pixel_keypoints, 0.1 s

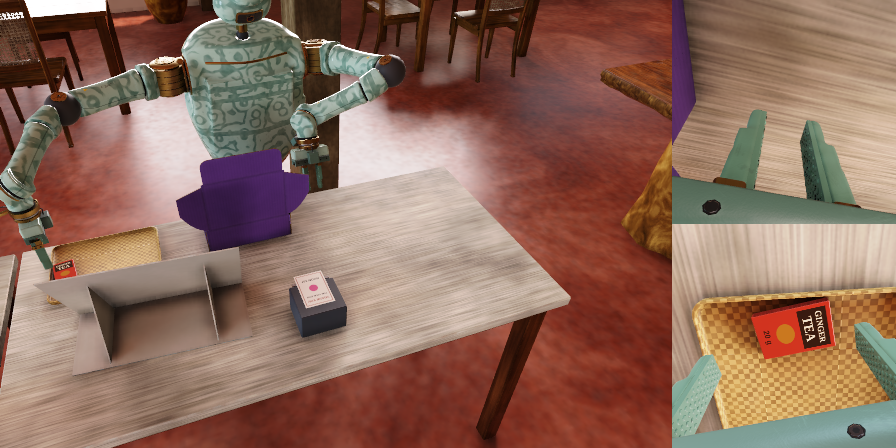R -775 74 1344, 1 78 63, -49 -54 68, 103. L -70 -124 1602, 11 94 33, 94 -21 28, 28. Base. Camera 1020, 1 -77 -63

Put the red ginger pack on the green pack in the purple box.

R200493515219564516215527511 L472385500 B500500500
